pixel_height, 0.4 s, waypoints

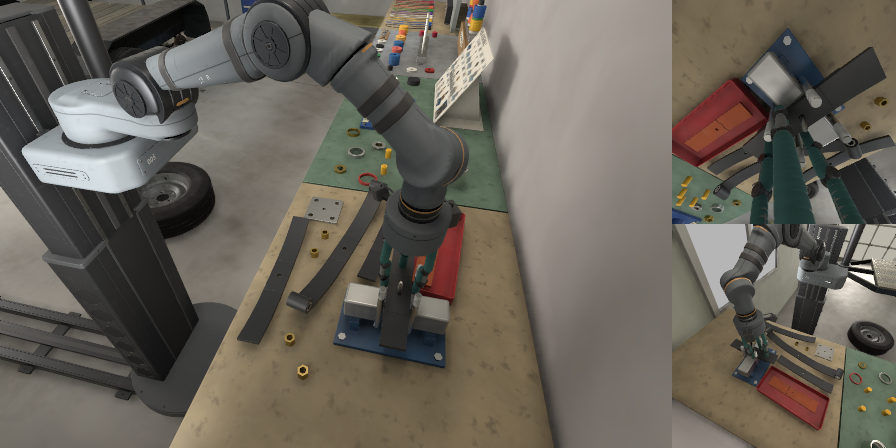R 136 544 442, 2 99 13, -22 13 -97, 53. Base. Camera 669, 1 68 73, 100 -2 0

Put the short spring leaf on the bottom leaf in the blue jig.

R401276124499499500510 B500500500
